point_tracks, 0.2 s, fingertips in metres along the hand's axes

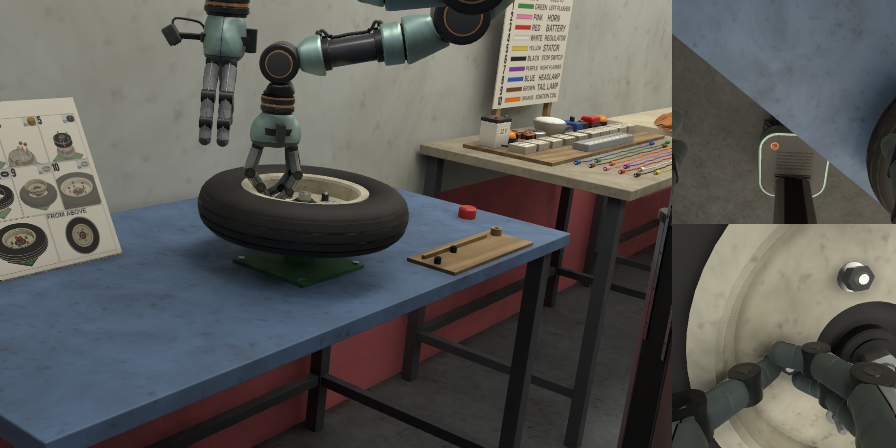R -116 -55 1606, -9 96 27, 96 1 29, 0, tips 0 -11 144, 12 -1 141, -12 13 147. L -158 -136 1221, -9 96 27, -1 -27 96, 126, tips 0 75 145, 12 -74 147, -12 -74 147. Base. Camera 528, 9 -96 -27
0: (275.0, 126.4, 1.573)
1: (264.9, 192.2, 1.603)
2: (275.8, 192.4, 1.609)
3 thumb: (0.000, -0.011, 0.144)
4 index: (0.012, -0.001, 0.141)
5 middle: (-0.012, 0.013, 0.147)
10: (224.5, 34.9, 1.189)
11: (225.6, 115.7, 1.291)
12: (213.1, 133.2, 1.151)
13 thumb: (0.000, 0.075, 0.145)
14 index: (0.012, -0.074, 0.147)
15 middle: (-0.012, -0.074, 0.147)
base: (0.000, 0.000, 0.000)

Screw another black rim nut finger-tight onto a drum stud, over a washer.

0: (276.3, 127.5, 1.573)
1: (265.0, 193.3, 1.602)
2: (278.2, 193.5, 1.609)
3 thumb: (0.000, -0.012, 0.144)
4 index: (0.012, 0.003, 0.142)
5 middle: (-0.012, 0.015, 0.147)
10: (224.6, 34.7, 1.189)
11: (225.8, 115.6, 1.291)
12: (213.2, 133.1, 1.151)
